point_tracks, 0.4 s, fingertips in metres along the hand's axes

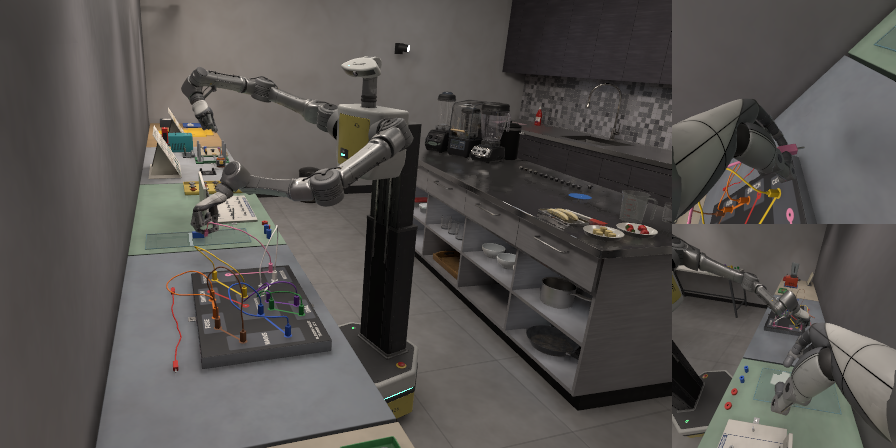R -521 -403 2193, 41 84 34, 14 32 -94, 14, tips 16 29 122, 18 73 123, 7 47 80, -11 44 71. L -455 32 1769, 1 100 8, 90 -5 43, 0, tips 18 -38 122, 19 -62 123, 7 -48 68, -11 -47 60. Base. Camera 759, 4 -95 -32
0: (201.1, 104.8, 2.151)
1: (215.3, 129.8, 2.209)
2: (214.6, 130.9, 2.176)
3 thumb: (0.016, 0.029, 0.122)
4 index: (0.018, 0.073, 0.123)
5 middle: (0.007, 0.047, 0.080)
6 ring: (-0.011, 0.044, 0.071)
10: (204.0, 198.0, 1.759)
11: (208.1, 232.1, 1.773)
12: (202.3, 232.4, 1.765)
13 thumb: (0.018, -0.038, 0.122)
14 index: (0.019, -0.062, 0.123)
15 middle: (0.007, -0.048, 0.068)
16 ring: (-0.011, -0.047, 0.060)
base: (0.000, 0.000, 0.000)

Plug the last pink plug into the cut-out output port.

0: (201.1, 104.8, 2.151)
1: (215.3, 129.8, 2.209)
2: (214.6, 130.9, 2.177)
4 index: (0.017, 0.073, 0.123)
5 middle: (0.006, 0.047, 0.081)
6 ring: (-0.011, 0.043, 0.071)
10: (220.5, 209.5, 1.758)
11: (221.6, 241.8, 1.713)
12: (215.6, 241.6, 1.709)
13 thumb: (0.022, -0.070, 0.105)
14 index: (0.026, -0.033, 0.101)
15 middle: (0.007, -0.049, 0.068)
